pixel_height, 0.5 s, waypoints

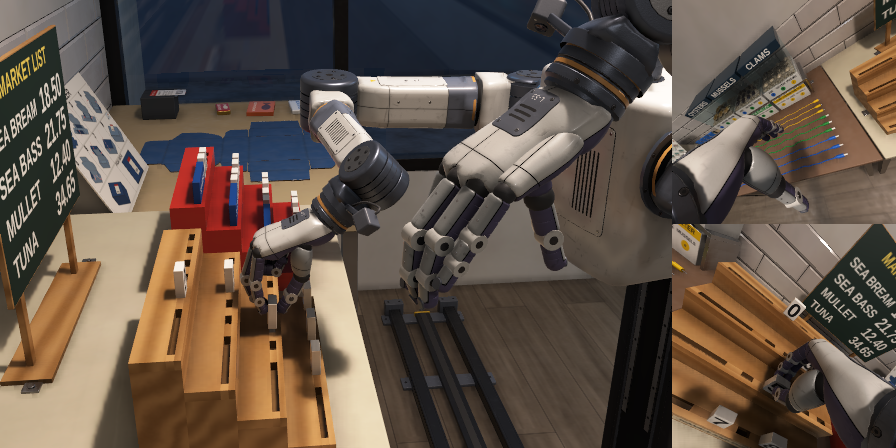R -90 505 921, -19 98 -2, -98 -19 -10, 10, tips 15 33 125, 23 57 126, 7 57 126, -10 40 66, -22 39 60. L 111 255 519, 0 100 0, 95 0 31, 96, tips 15 12 123, 21 -106 124, 4 -106 125, -13 -107 122, -28 -104 102. Camera 620, 0 39 92, 100 1 0

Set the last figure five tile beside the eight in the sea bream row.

R256224191499500501490t501517495i499492497m499495497r500500495l502500495 L485265365500499500500
